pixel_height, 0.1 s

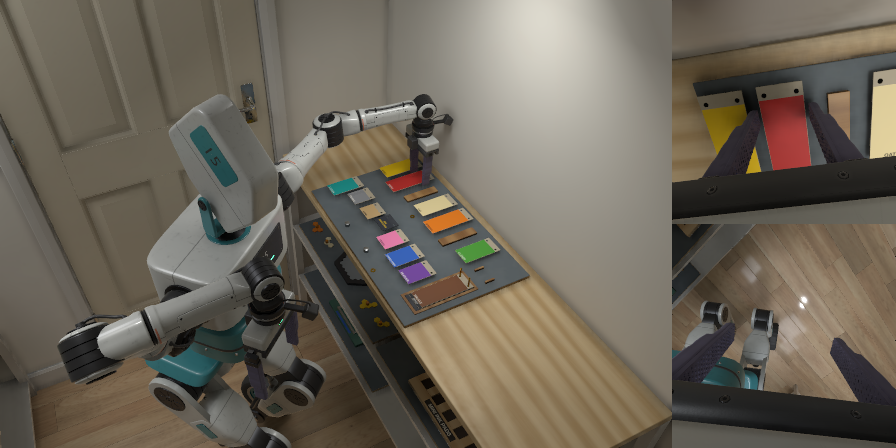R -156 1059 732, 0 100 0, -39 0 -92, 128. L 231 1275 1614, 0 100 0, 42 0 -91, 65. Base. Camera 1308, -2 68 74, 100 3 0

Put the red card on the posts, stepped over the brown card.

R276364249 L418174031500500500495 B500500500
